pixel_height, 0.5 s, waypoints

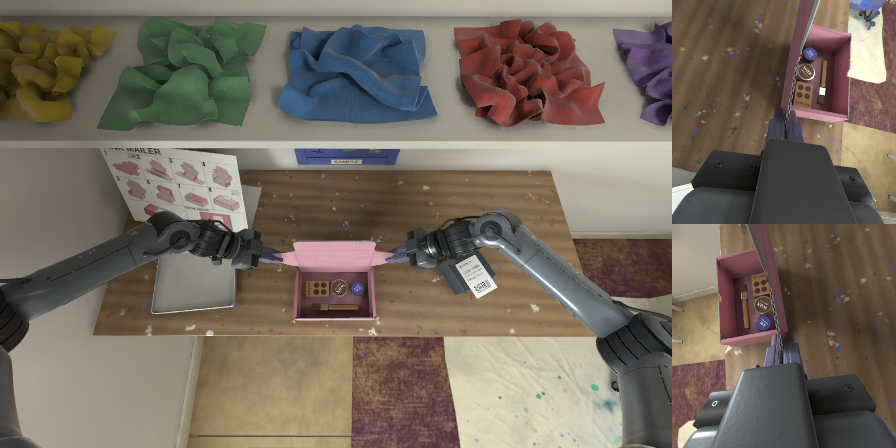R 156 772 201, -67 75 -3, 1 4 100, 6. L -166 771 200, 67 74 -2, 1 -4 -100, 6. Base. Camera 937, 0 93 36, 100 0 0

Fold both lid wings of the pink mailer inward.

R388267165505553499494 L278267165505447501494 B500500500
